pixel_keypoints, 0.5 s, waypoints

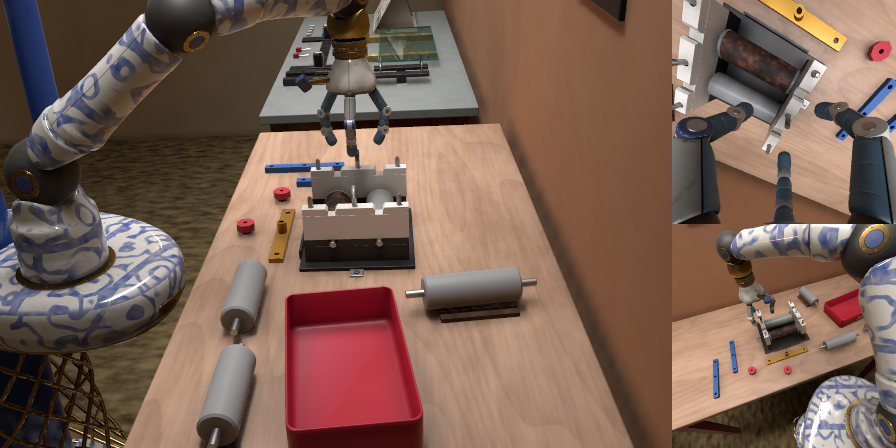R 32 -148 1349, 6 93 36, 10 -37 93, 78, tips 0 -47 147, 41 24 147, -41 24 147. Base. Camera 627, -6 -89 -44

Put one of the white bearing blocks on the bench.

R516294516519404514521380517t500500500i500500500m499500500 B500500500
